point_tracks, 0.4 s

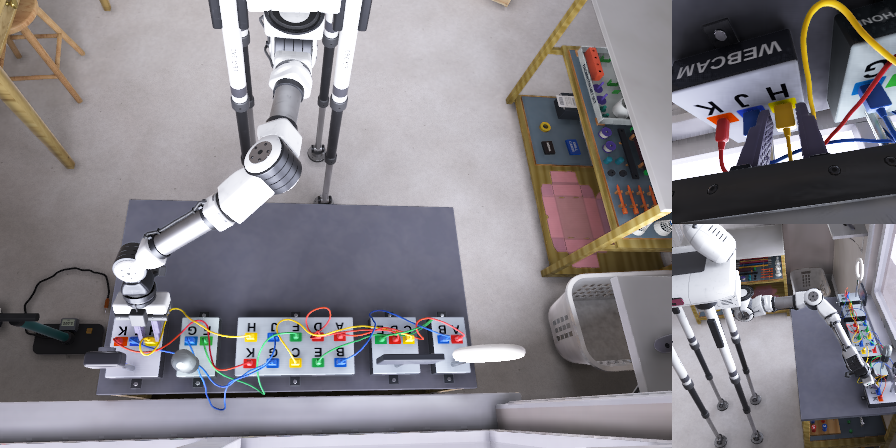R -440 262 1074, -7 82 57, 100 3 9, 26. Base. Camera 1980, 10 -39 -92
0: (140.2, 297.2, 1.006)
1: (139.0, 334.0, 1.072)
2: (158.9, 334.1, 1.076)
base: (0.000, 0.000, 0.000)

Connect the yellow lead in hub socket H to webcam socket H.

0: (136.9, 283.2, 0.982)
1: (135.9, 321.6, 1.048)
2: (156.3, 321.8, 1.052)
